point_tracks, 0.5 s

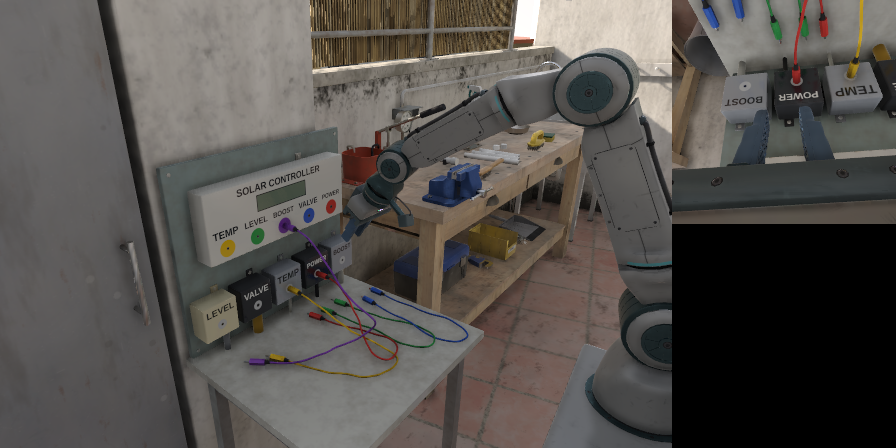R 38 20 1051, -37 63 68, -69 30 -66, 28. Base. Camera 637, -3 -92 -38
0: (374.8, 196.4, 0.969)
1: (358.9, 228.5, 1.066)
2: (344.6, 235.1, 1.035)
base: (0.000, 0.000, 0.000)

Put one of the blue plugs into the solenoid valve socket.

0: (388.3, 218.6, 0.997)
1: (372.1, 247.4, 1.096)
2: (358.4, 254.5, 1.065)
